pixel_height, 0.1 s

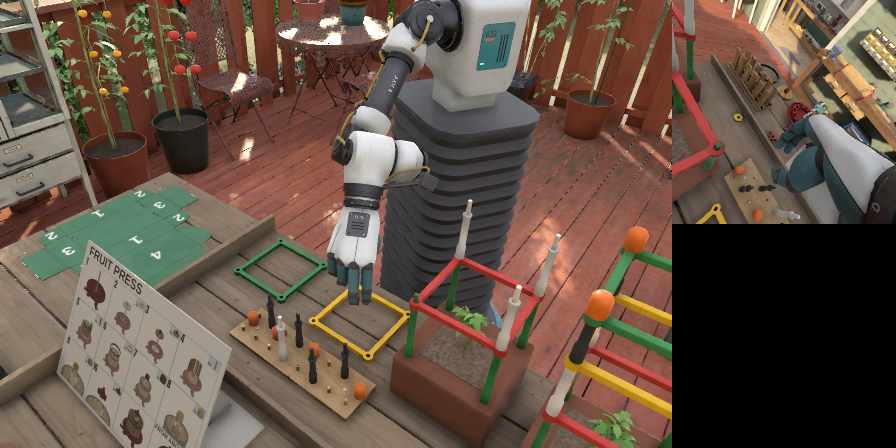R 48 582 609, 1 100 -2, -21 -1 -98, 28, tips 15 25 124, 24 68 126, 7 68 125, -10 40 66, -21 39 60. Base. Camera 869, 0 59 81, 100 0 0

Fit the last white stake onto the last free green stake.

R333292254500508501499t500500500i500500500r500500500l500500500 B500500500
